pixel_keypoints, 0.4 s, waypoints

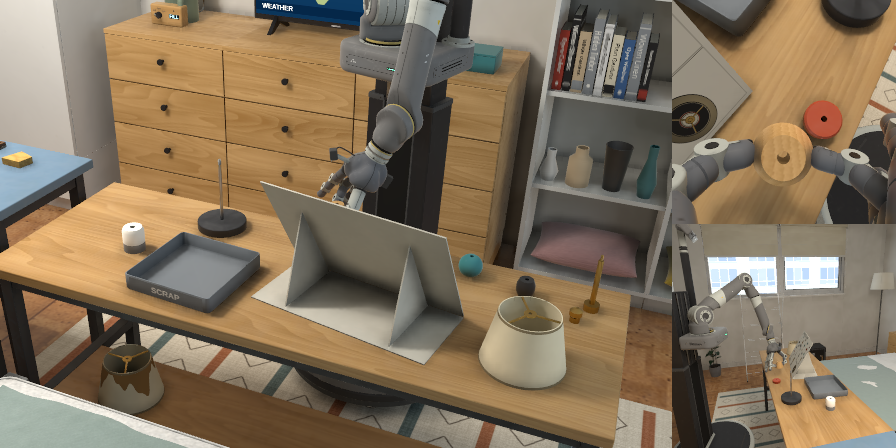R 0 -20 1834, -51 76 39, -7 -49 87, 46, tips 0 -37 162, 30 99 175, 0 33 160, -30 100 175. Base. Camera 940, 3 -88 -47

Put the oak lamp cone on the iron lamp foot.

R478363512456433510450419501t500511496i500500500m500482492r500500500 B500500500
